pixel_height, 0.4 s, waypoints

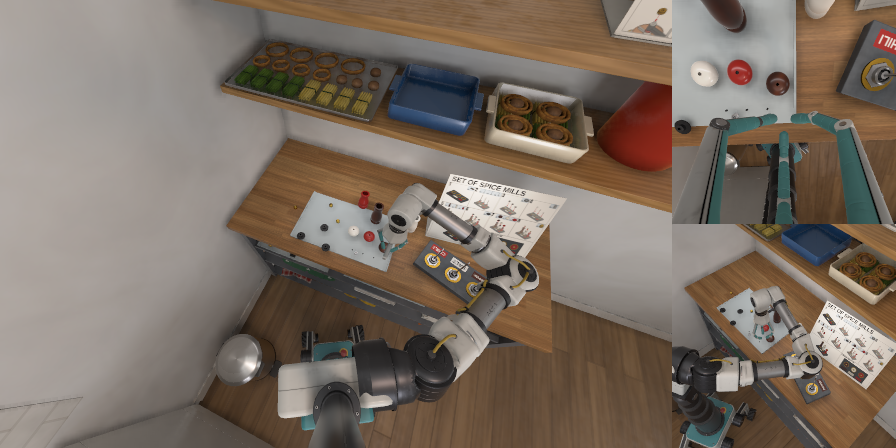R 197 893 373, 1 100 0, 59 -1 -81, 24, tips 0 -19 200, 16 9 200, -16 9 199. Base. Camera 1010, 0 87 48, 100 1 0

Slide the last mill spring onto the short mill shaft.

R356248064500500500499t500500500i500499500m501500500 B500500500
